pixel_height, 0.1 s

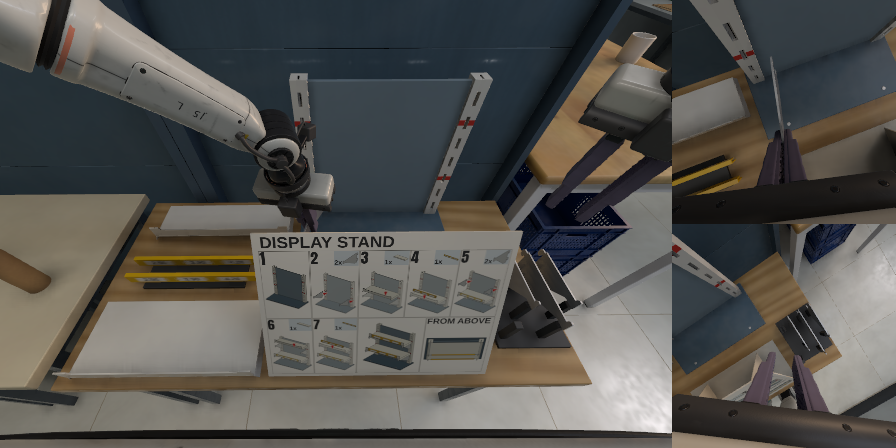R 334 276 260, 3 99 10, 76 4 -65, 28. L -55 454 364, 10 97 22, 98 -6 -20, 3. Base. Head 0 51. Camera 591, 0 78 63, 100 0 0

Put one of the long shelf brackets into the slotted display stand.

R579210307501482498500 L307224132496484505498 B500500500 E499500
